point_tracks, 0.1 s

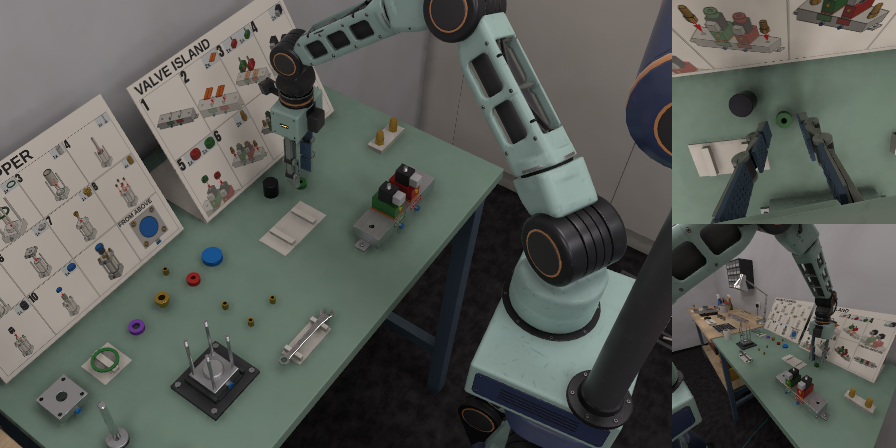R -73 -110 1522, 0 66 75, 47 -66 58, 41. Base. Camera 1115, 0 -66 -75
0: (296.8, 122.9, 1.432)
1: (291.3, 177.7, 1.505)
2: (306.4, 158.8, 1.540)
base: (0.000, 0.000, 0.000)

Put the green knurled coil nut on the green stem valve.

0: (296.8, 124.2, 1.434)
1: (291.3, 178.9, 1.507)
2: (306.4, 160.0, 1.542)
